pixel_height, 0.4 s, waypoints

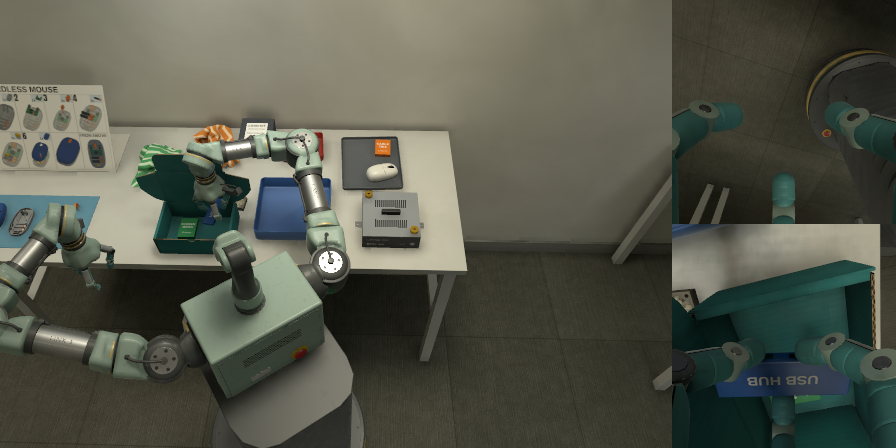R -380 1290 1025, 1 100 -1, -71 0 -71, 35, tips 0 -23 144, 18 7 144, -29 16 146. L -663 1240 770, 0 100 0, 68 0 73, 64, tips 0 40 147, 35 -20 146, -35 -20 146. Base. Camera 1413, -1 80 60, 100 1 0

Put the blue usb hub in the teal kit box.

R180210119500505501485t500504499i492502498m515492495 L095273173500500500501t500499500i500500500m500500500 B500500500
